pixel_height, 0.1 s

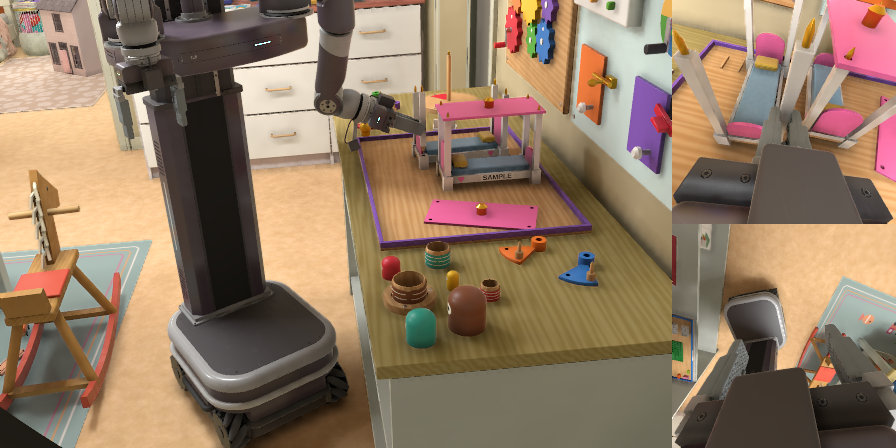R -371 414 1284, 0 100 0, -84 0 -54, 94. L 154 556 1578, 91 41 9, 10 0 -99, 11. Base. Camera 667, -3 45 89, 100 7 0

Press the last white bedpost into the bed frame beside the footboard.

R155124253 L417128108500500501489 B500500500
